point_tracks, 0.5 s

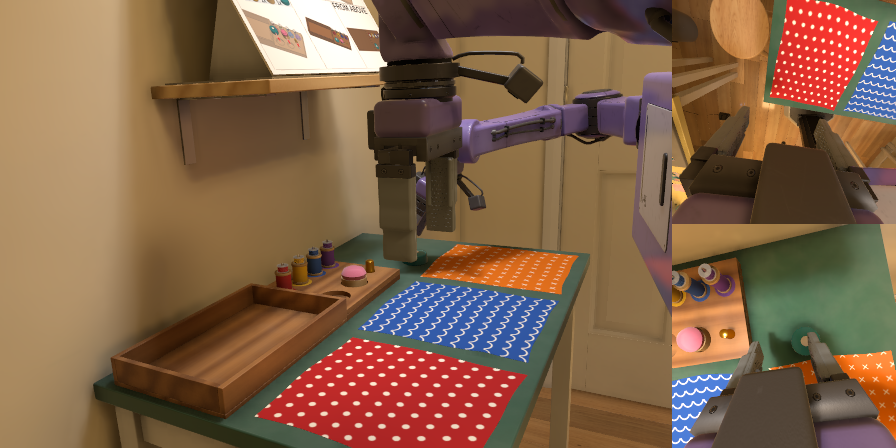R 146 16 1126, -39 80 46, 49 -24 84, 65. L 81 7 532, 5 97 24, 49 -24 84, 94. Base. Camera 373, -5 -97 -24
0: (437.2, 180.8, 1.072)
1: (400.3, 236.7, 1.091)
2: (416.5, 225.9, 1.162)
10: (418.8, 100.2, 0.503)
11: (441.4, 216.9, 0.580)
12: (396.7, 247.2, 0.484)
base: (0.000, 0.000, 0.000)

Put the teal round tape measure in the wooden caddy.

0: (444.5, 187.1, 1.103)
1: (408.6, 241.4, 1.122)
2: (424.0, 230.6, 1.193)
10: (418.7, 100.2, 0.503)
11: (441.2, 217.0, 0.580)
12: (396.5, 247.2, 0.484)
